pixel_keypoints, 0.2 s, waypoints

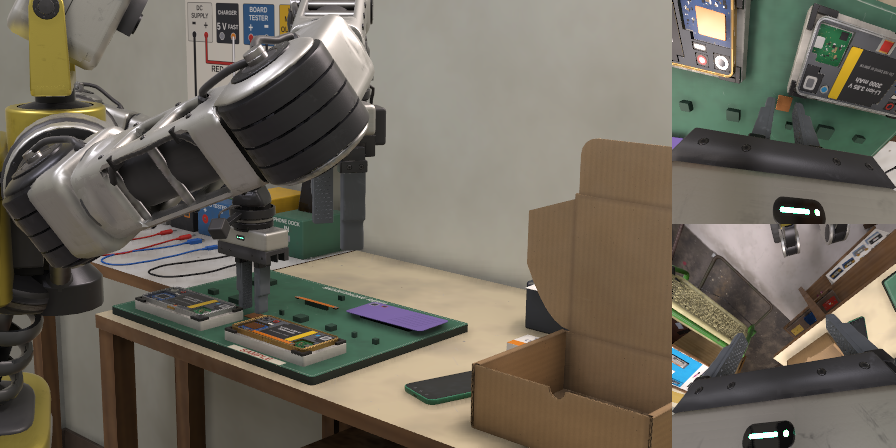R 1 -1 1088, 0 98 22, -23 -21 95, 110. L -127 121 1720, 0 98 21, -72 -15 68, 26. Base. Camera 521, 0 -98 -21

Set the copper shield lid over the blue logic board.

L416510501407618501427627501 B500500500
